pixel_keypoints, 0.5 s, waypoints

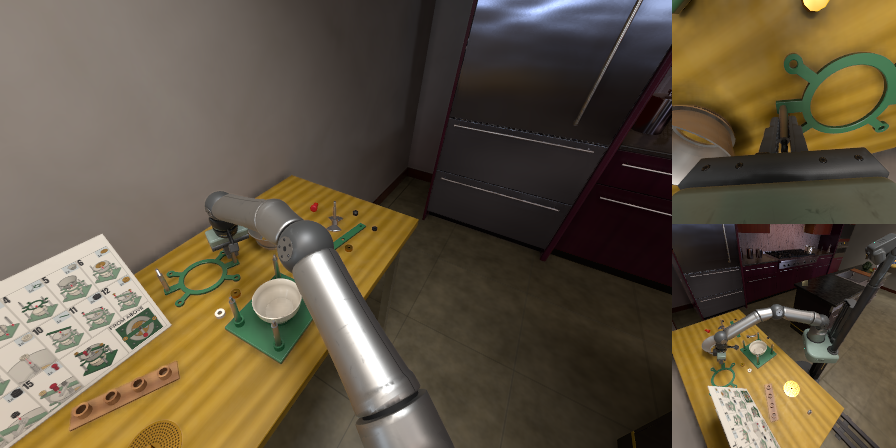R -335 93 933, -14 63 76, -83 35 -44, 13. Base. Camera 703, 0 -78 -62

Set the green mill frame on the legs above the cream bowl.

R384476442394514445387517451 B500500500
